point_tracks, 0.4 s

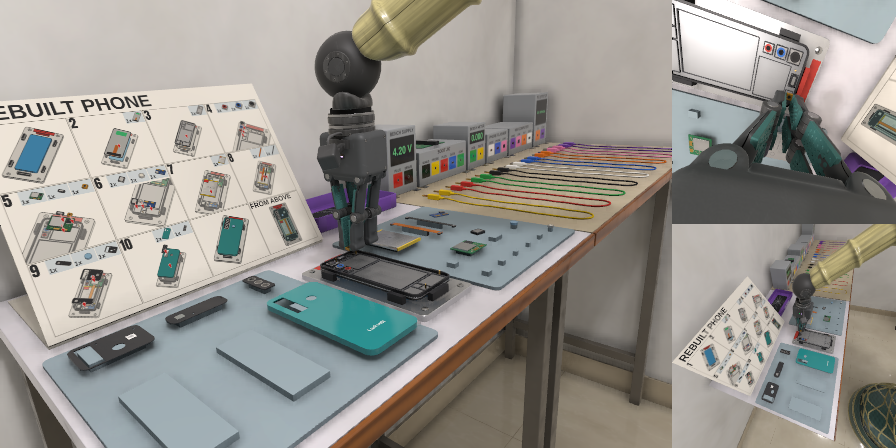R 32 14 680, 7 95 30, -71 -16 68, 8. Camera 1140, -7 -95 -29
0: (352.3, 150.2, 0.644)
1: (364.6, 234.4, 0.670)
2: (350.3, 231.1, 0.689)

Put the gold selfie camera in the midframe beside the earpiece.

0: (353.2, 152.7, 0.645)
1: (365.4, 236.8, 0.671)
2: (351.0, 233.4, 0.690)
